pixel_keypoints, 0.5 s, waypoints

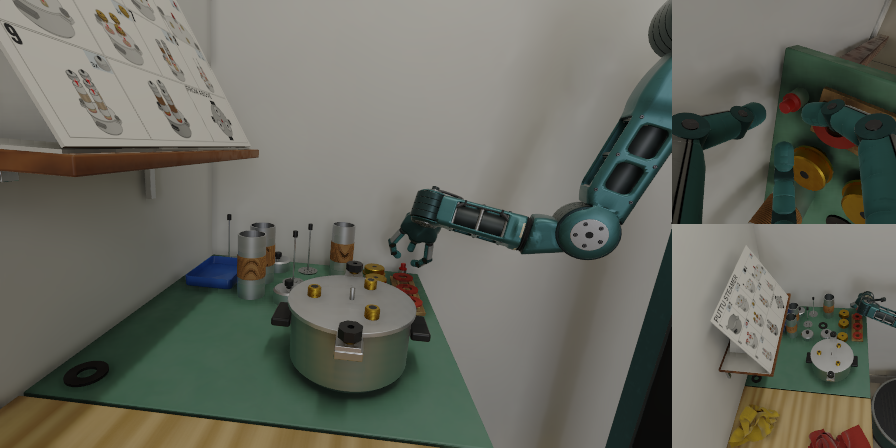R 191 80 912, -14 68 72, -46 60 -65, 35, tips 0 -26 152, 23 13 152, -22 13 152. Base. Camera 341, 7 -97 -22

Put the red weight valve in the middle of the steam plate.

R581520535571550534563575530t500501500i499500501m501500500 B500500500
